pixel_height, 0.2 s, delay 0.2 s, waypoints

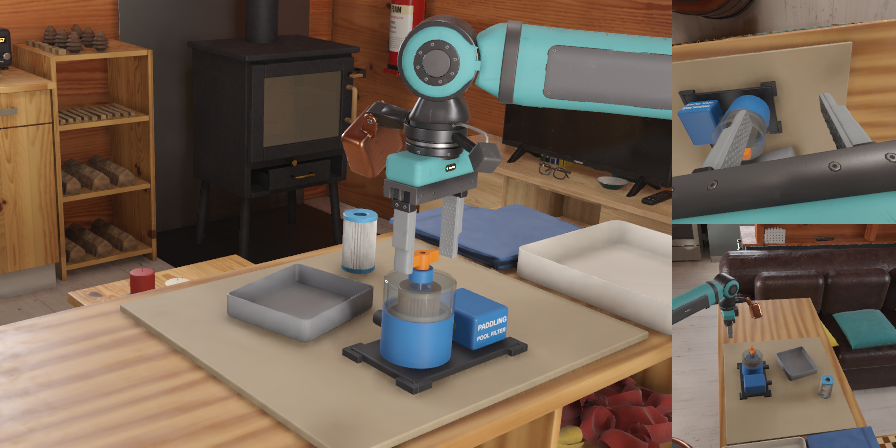R 118 373 1036, 0 100 -1, -69 0 -73, 72. Camera 584, 1 31 95, 100 -4 0

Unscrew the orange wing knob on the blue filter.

R425211220501509500500
